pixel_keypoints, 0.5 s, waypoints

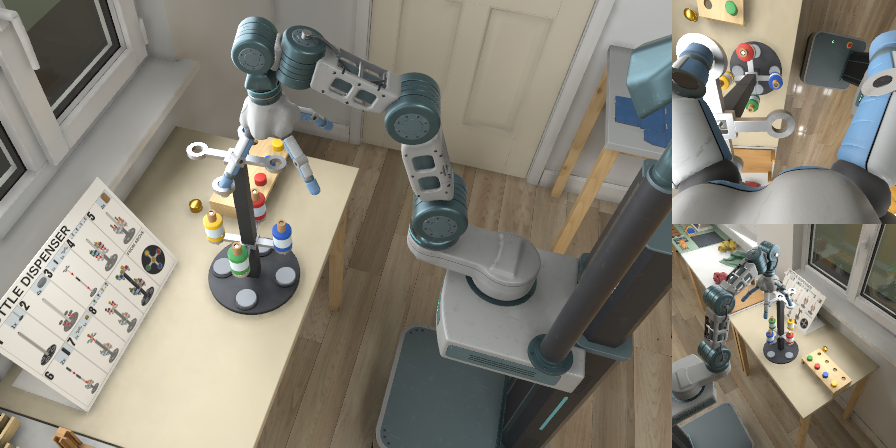R -112 -129 1183, 7 62 78, 60 60 -53, 160, tips 0 -109 146, 120 0 140, 0 121 140, -122 0 140. Base. Camera 1281, 2 -62 -78

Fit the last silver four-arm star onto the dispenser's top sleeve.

R432335502418369502469441501t500472475i501500499m500500500r489500483 B500500501
